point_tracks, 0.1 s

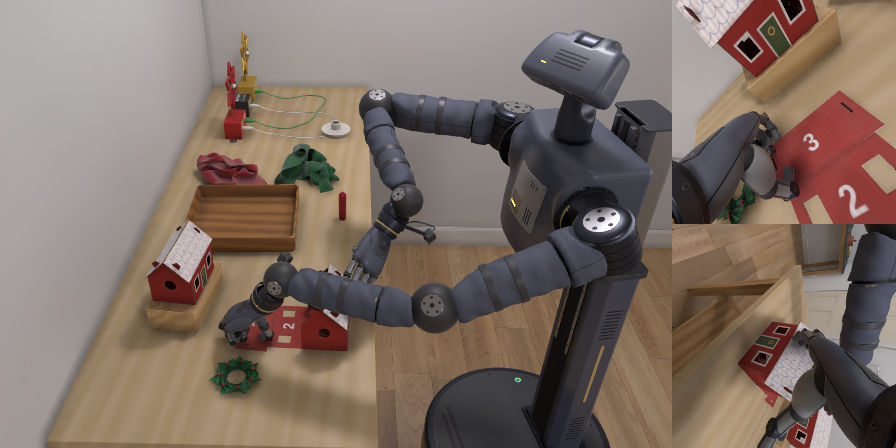R 29 125 1422, -65 48 59, -11 71 -70, 96, tips 15 -36 106, 21 129 107, 4 131 108, -13 130 105, -31 124 85. L -195 260 1405, 8 82 57, 98 3 -18, 28, tips 17 -17 106, 16 -76 107, 6 -44 75, -10 -40 66, -21 -39 60. Base. Camera 1022, -1 -82 -58
0: (384.4, 254.0, 1.351)
1: (349.9, 258.8, 1.462)
2: (345.2, 298.3, 1.381)
3: (0.015, -0.036, 0.106)
4: (0.021, 0.129, 0.107)
5: (0.004, 0.131, 0.108)
6: (-0.013, 0.130, 0.105)
7: (-0.031, 0.124, 0.085)
10: (239.1, 299.1, 1.336)
11: (258.3, 340.0, 1.400)
12: (237.8, 338.7, 1.409)
13: (0.017, -0.017, 0.106)
14: (0.016, -0.076, 0.107)
15: (0.006, -0.044, 0.075)
16: (-0.010, -0.040, 0.066)
17: (-0.021, -0.039, 0.060)
base: (0.000, 0.000, 0.000)

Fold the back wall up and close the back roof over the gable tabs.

0: (384.3, 254.1, 1.351)
1: (349.8, 258.9, 1.462)
2: (345.0, 298.4, 1.382)
3: (0.016, -0.036, 0.106)
7: (-0.031, 0.124, 0.084)
10: (241.0, 299.6, 1.336)
11: (260.3, 340.4, 1.400)
12: (239.7, 339.2, 1.409)
14: (0.016, -0.077, 0.107)
